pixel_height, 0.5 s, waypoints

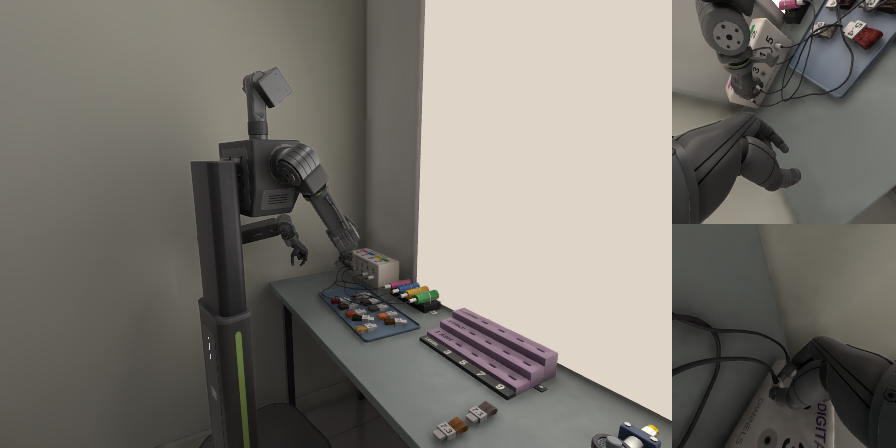R 61 518 1546, 50 82 30, -51 0 86, 3, tips 13 27 105, 13 49 106, 6 37 55, -9 35 49, -18 34 44. L -177 453 1423, -29 94 18, -89 -20 -41, 14, tips 13 -20 105, 13 -58 105, 6 -37 63, -9 -34 55, -18 -33 49. Base. Camera 574, 0 19 98, 100 2 0

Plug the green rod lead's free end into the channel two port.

R350267055515500471497t500507498i501492497m500500500r500500500l500500501 L296263120500500500499t500499500i500501500m500501500r500500500l501500499 B500501500
